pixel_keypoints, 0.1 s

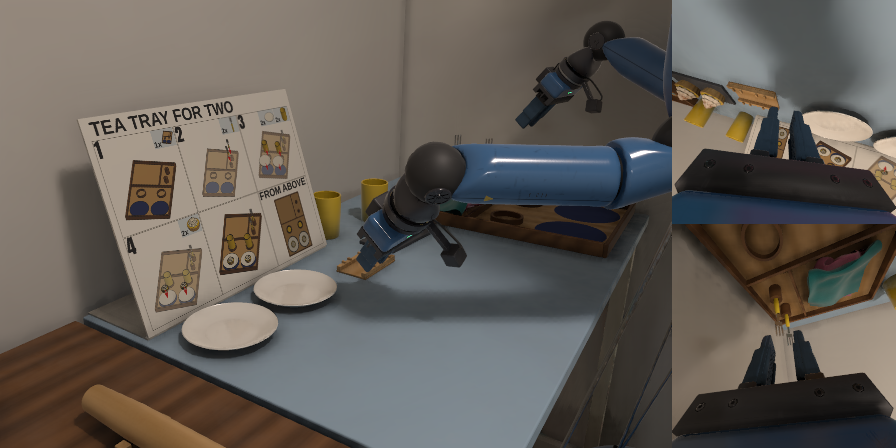R 426 -233 1303, -45 57 69, -72 23 -66, 26. L 56 51 900, -30 51 81, -74 41 -53, 18. Base. Camera 411, 0 -94 -33

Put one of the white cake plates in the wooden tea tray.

R727284500 L556501473520567480533543481 B500500500
